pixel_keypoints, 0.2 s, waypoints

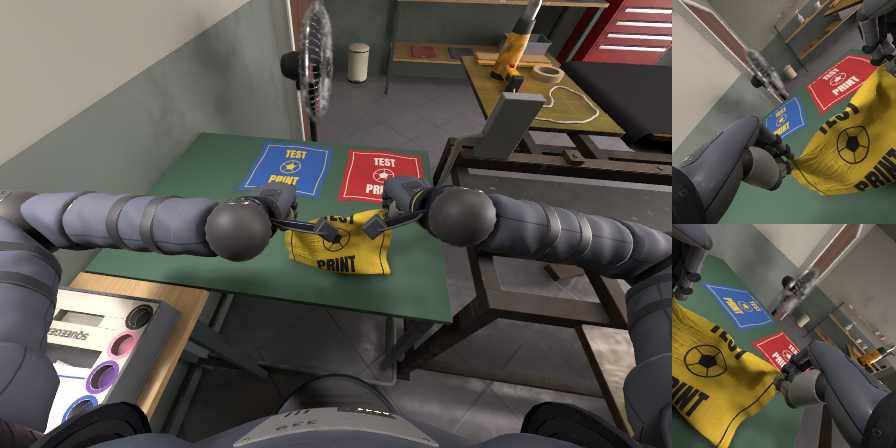R 112 -21 521, -2 40 91, -21 -90 39, 0, tips 21 47 120, 17 59 126, 6 43 123, -13 47 122, -27 49 109. L -96 -9 514, -2 40 92, -7 91 -40, 0, tips 15 -38 122, 22 -51 126, 3 -46 125, -13 -47 121, -28 -49 110. Base. Head 0 52. Camera 557, 0 -62 -79

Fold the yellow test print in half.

R571424441554478461552465459t498522487i502478491m499494496r500500500l500500500 L438433443450486463452472461t505471486i497523489m503509495r500499500l500500500 B500500500 E499500
